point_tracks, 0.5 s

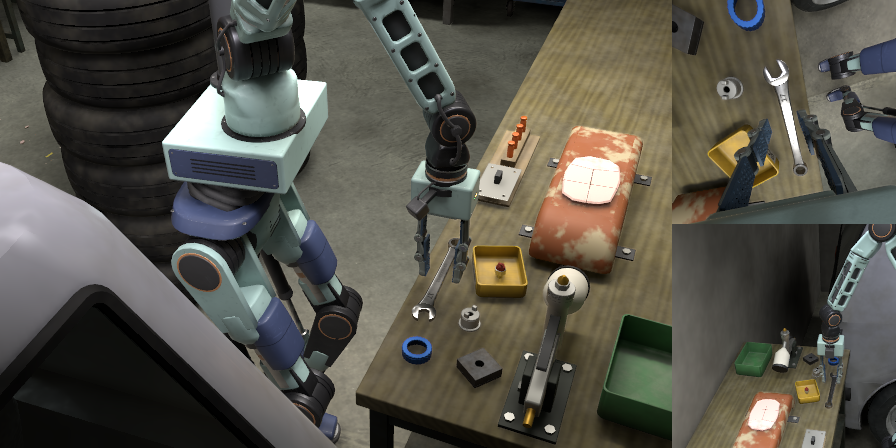R 175 69 1295, 4 80 60, -93 -19 32, 44. Base. Camera 899, -4 -79 -61
0: (443.3, 206.0, 1.223)
1: (459.1, 268.6, 1.285)
2: (421.7, 260.5, 1.305)
base: (0.000, 0.000, 0.000)

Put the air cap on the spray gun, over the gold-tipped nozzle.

0: (472.1, 228.7, 1.150)
1: (487.8, 290.7, 1.217)
2: (446.5, 287.8, 1.227)
